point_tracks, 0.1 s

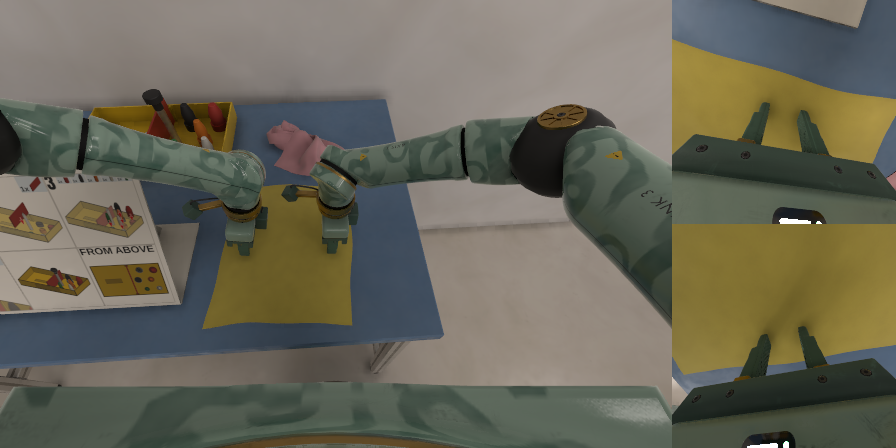R -10 33 666, -7 55 83, -4 -83 55, 40. L -195 37 661, -19 54 82, -3 -84 54, 40. Base. Head 0 57. Camera 593, 0 -54 -84
0: (333.9, 204.9, 0.566)
1: (330.9, 250.1, 0.649)
2: (330.0, 226.5, 0.682)
10: (241.6, 208.0, 0.563)
11: (246.8, 228.1, 0.678)
12: (243.2, 252.2, 0.645)
base: (0.000, 0.000, 0.000)
head: (-0.001, 0.998)

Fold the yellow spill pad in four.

0: (333.9, 205.9, 0.568)
1: (330.9, 250.9, 0.651)
2: (330.0, 227.3, 0.684)
10: (242.0, 208.6, 0.565)
11: (247.0, 228.5, 0.680)
12: (243.5, 252.6, 0.648)
